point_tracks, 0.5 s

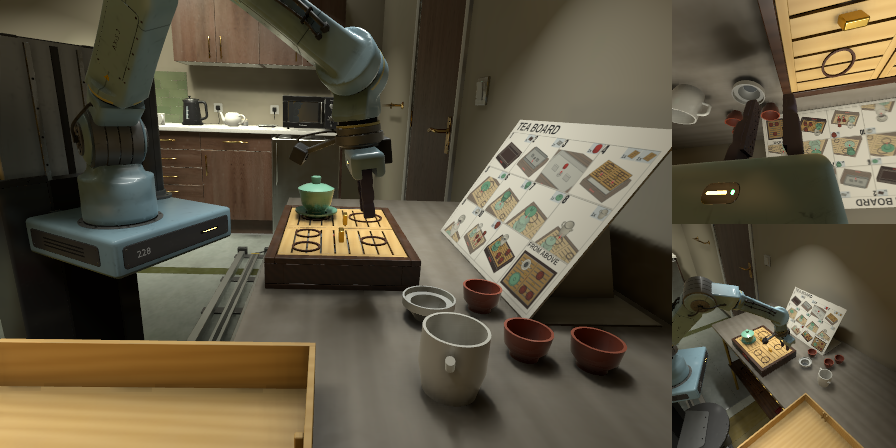R 45 -31 603, 12 95 31, -6 -30 95, 27. Base. Camera 1098, 3 -96 -28
0: (357.0, 121.7, 0.567)
1: (367.0, 206.8, 0.581)
2: (362.8, 198.9, 0.626)
base: (0.000, 0.000, 0.000)

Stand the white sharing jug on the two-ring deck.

0: (387.2, 144.9, 0.458)
1: (407.9, 246.1, 0.478)
2: (393.3, 233.3, 0.522)
